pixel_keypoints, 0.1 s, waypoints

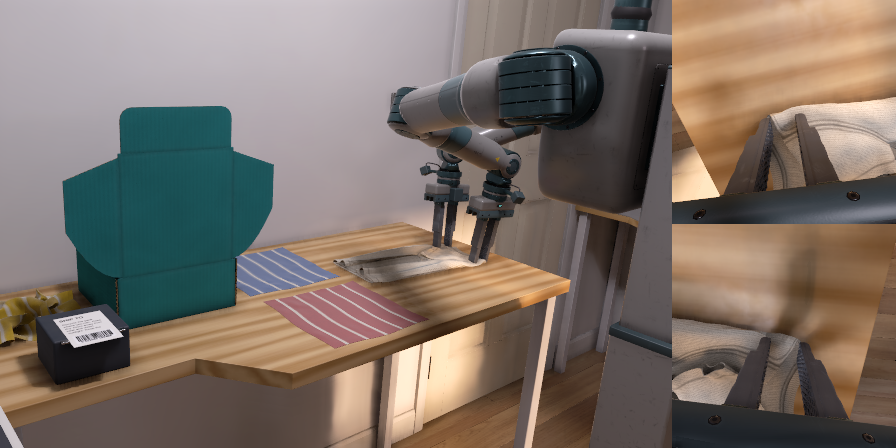R 300 52 1822, -7 98 17, 82 -4 57, 32. L 377 88 1711, -17 94 30, -82 4 -57, 27. Base. Camera 547, 6 -96 -27

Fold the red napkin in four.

R609464500599528501609526498 L651485500635549501646548499 B500500500
